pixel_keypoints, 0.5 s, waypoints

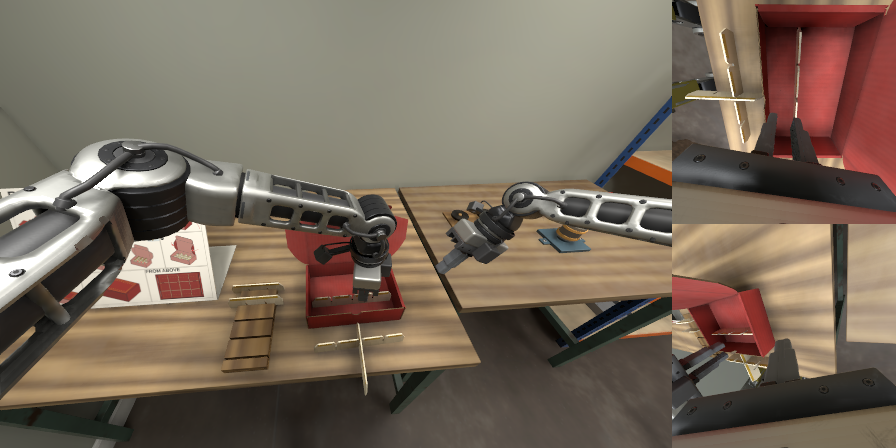R 250 101 523, -47 69 56, 88 29 37, 0. L 60 147 496, 1 74 67, 12 -66 74, 20. Base. Head -6 42. Camera 535, 0 -74 -67

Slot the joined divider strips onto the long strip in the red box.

R648512500 L533577384532619396520639410 B500500500 E500500
